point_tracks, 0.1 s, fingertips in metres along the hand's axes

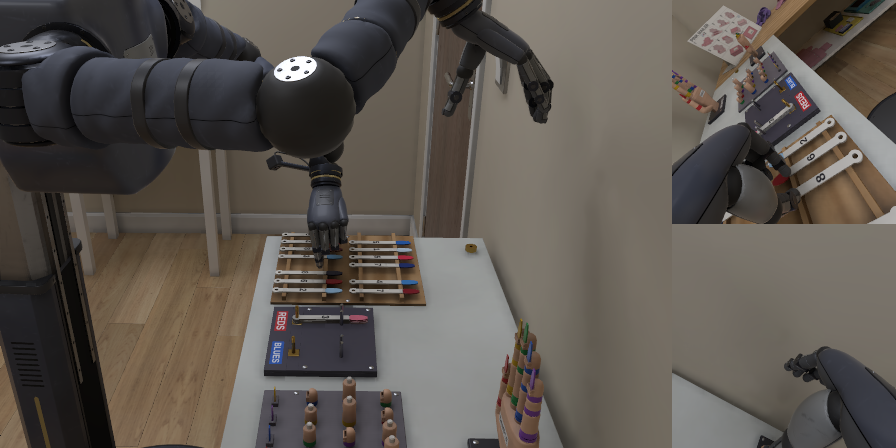R 212 -155 918, -1 89 45, 100 3 -5, 96, tips 15 -12 123, 21 106 124, 4 106 125, -13 107 122, -28 104 102. L -31 65 1317, 2 93 37, 0 -37 93, 7, tips 15 -31 124, 15 -62 126, 7 -44 74, -10 -40 66, -21 -40 59. Camera 699, 0 -89 -45
0: (502.3, 16.7, 0.863)
1: (448.8, 107.1, 0.921)
2: (535.5, 109.1, 0.915)
3 thumb: (0.015, -0.012, 0.123)
4 index: (0.021, 0.106, 0.124)
5 middle: (0.004, 0.106, 0.125)
6 ring: (-0.013, 0.107, 0.122)
7 little: (-0.028, 0.104, 0.102)
10: (316.7, 198.3, 1.273)
11: (318.9, 253.9, 1.329)
12: (318.6, 259.5, 1.305)
13 thumb: (0.015, -0.031, 0.124)
14 index: (0.015, -0.062, 0.126)
15 middle: (0.007, -0.044, 0.074)
16 ring: (-0.010, -0.040, 0.066)
17 little: (-0.021, -0.040, 0.059)

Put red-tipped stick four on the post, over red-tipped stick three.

0: (502.2, 16.6, 0.864)
1: (448.8, 107.0, 0.921)
2: (535.5, 109.0, 0.915)
10: (314.3, 188.1, 1.315)
11: (316.3, 242.4, 1.371)
12: (315.9, 247.7, 1.347)
13 thumb: (0.015, -0.032, 0.124)
16 ring: (-0.010, -0.040, 0.065)
17 little: (-0.021, -0.040, 0.060)
